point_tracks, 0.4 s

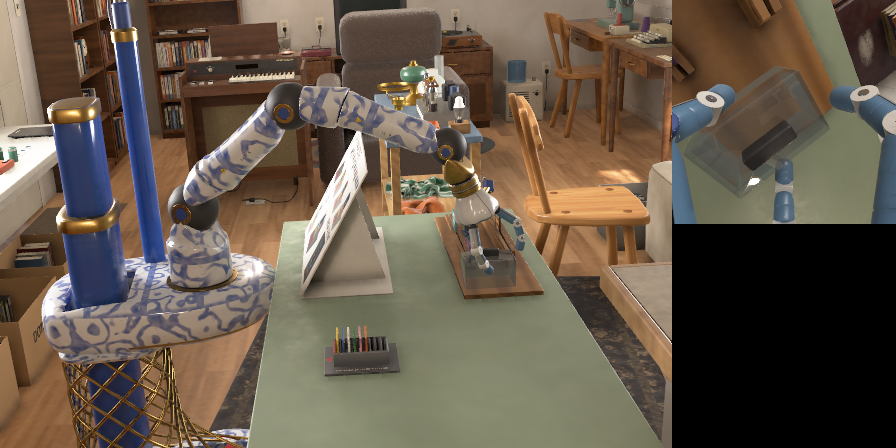R 328 62 1775, 43 85 29, 45 7 -89, 85, tips 0 -52 147, 43 25 146, -44 26 147. Base. Camera 721, -6 -94 -32
0: (472.3, 203.0, 1.741)
1: (479.6, 250.7, 1.822)
2: (511.2, 256.1, 1.729)
3: (0.000, -0.052, 0.147)
4: (0.043, 0.025, 0.146)
5: (-0.044, 0.026, 0.147)
base: (0.000, 0.000, 0.000)

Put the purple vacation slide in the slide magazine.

0: (471.3, 200.2, 1.739)
1: (478.2, 248.1, 1.822)
2: (510.7, 253.5, 1.725)
4: (0.045, 0.026, 0.146)
5: (-0.045, 0.027, 0.147)
